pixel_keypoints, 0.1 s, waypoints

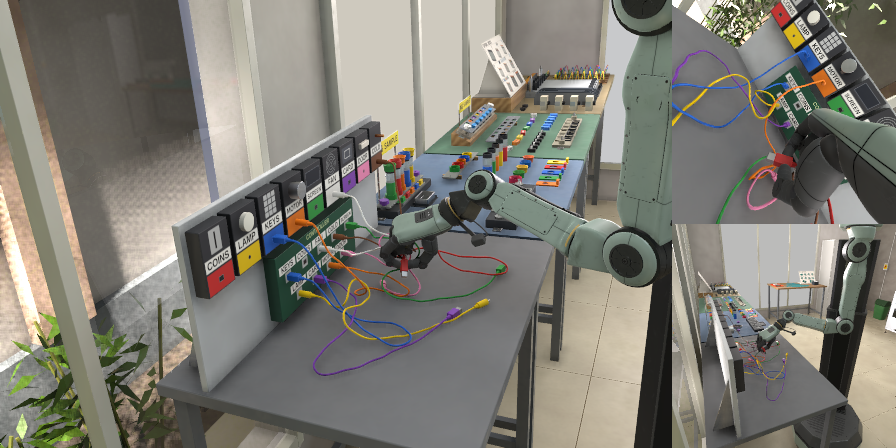R 149 97 1418, -16 76 63, -99 -15 -8, 2, tips 21 41 127, 24 70 131, 8 54 75, -13 51 67. Base. Camera 1550, -8 -93 -36

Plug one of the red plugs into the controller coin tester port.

R572495495568567479560566481t503516492i503484490m500500500r500499500 B500500500
